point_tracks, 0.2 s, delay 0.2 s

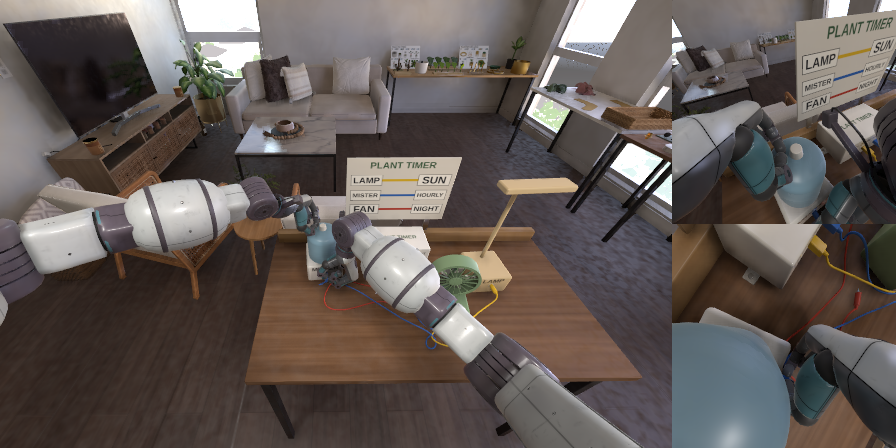R -37 187 877, -72 54 44, 69 58 43, 0, tips 22 44 132, 27 68 135, 9 55 78. L -65 16 855, 42 72 55, -15 66 -74, 0, tips 25 -47 129, 28 -67 131, 9 -54 86. Base. Camera 750, 0 -75 -66
0: (351.0, 262.5, 0.824)
1: (321.7, 278.1, 0.872)
2: (326.0, 281.1, 0.881)
3: (0.022, 0.044, 0.132)
4: (0.027, 0.068, 0.135)
5: (0.009, 0.055, 0.078)
10: (296.1, 199.5, 0.789)
11: (314.2, 230.2, 0.848)
12: (315.5, 226.1, 0.863)
13: (0.025, -0.047, 0.129)
14: (0.028, -0.067, 0.131)
15: (0.009, -0.054, 0.086)
base: (0.000, 0.000, 0.000)

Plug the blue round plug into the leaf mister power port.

0: (351.2, 262.5, 0.824)
1: (321.8, 278.3, 0.872)
2: (326.1, 281.2, 0.881)
3: (0.027, 0.062, 0.123)
4: (0.032, 0.050, 0.124)
10: (297.9, 203.1, 0.798)
11: (315.5, 233.5, 0.856)
12: (316.7, 229.4, 0.871)
13: (0.025, -0.042, 0.133)
14: (0.027, -0.072, 0.135)
15: (0.009, -0.054, 0.088)
